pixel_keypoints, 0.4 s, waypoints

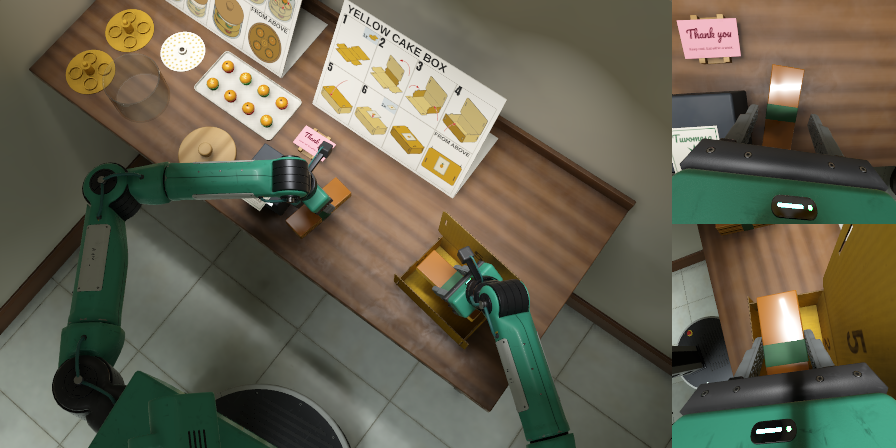R 238 119 1577, -35 -10 93, 71 -67 19, 55. L -40 -63 1697, 25 14 96, 65 71 -27, 70. Base. Camera 1670, -5 -31 -95

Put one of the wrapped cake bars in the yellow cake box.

R640602526600602525621570524 L470446519497481518472441517 B500500500
